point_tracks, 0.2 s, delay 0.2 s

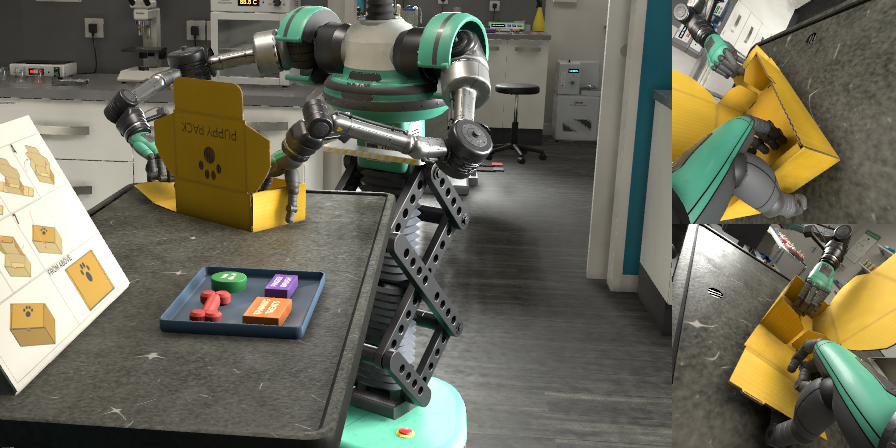R -364 -71 2153, 12 99 11, 74 -1 -67, 30, tips 16 16 107, 16 78 108, 7 44 74, -10 40 66, -22 39 60. L -123 -21 1964, -10 99 11, 75 15 -65, 70, tips 15 -4 124, 21 -89 126, 4 -89 125, -13 -90 121, -28 -92 108. Base. Camera 484, 2 -97 -25
0: (159.5, 135.2, 2.140)
1: (160.0, 190.8, 2.170)
2: (174.5, 189.9, 2.136)
3: (0.016, 0.016, 0.107)
4: (0.016, 0.078, 0.108)
5: (0.007, 0.044, 0.074)
6: (-0.010, 0.040, 0.066)
7: (-0.022, 0.039, 0.060)
10: (278.7, 151.8, 1.951)
11: (289.2, 215.7, 1.935)
12: (257.0, 209.1, 1.993)
13: (0.015, -0.004, 0.124)
14: (0.021, -0.089, 0.126)
15: (0.004, -0.089, 0.125)
16: (-0.013, -0.090, 0.121)
17: (-0.028, -0.092, 0.108)
base: (0.000, 0.000, 0.000)

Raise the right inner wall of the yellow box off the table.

0: (158.5, 127.5, 2.135)
1: (162.8, 183.9, 2.157)
2: (176.6, 180.8, 2.124)
7: (-0.021, 0.039, 0.060)
10: (276.2, 158.9, 1.957)
11: (289.6, 222.2, 1.937)
12: (255.3, 216.8, 1.999)
14: (0.022, -0.100, 0.125)
15: (0.004, -0.090, 0.125)
17: (-0.027, -0.091, 0.109)
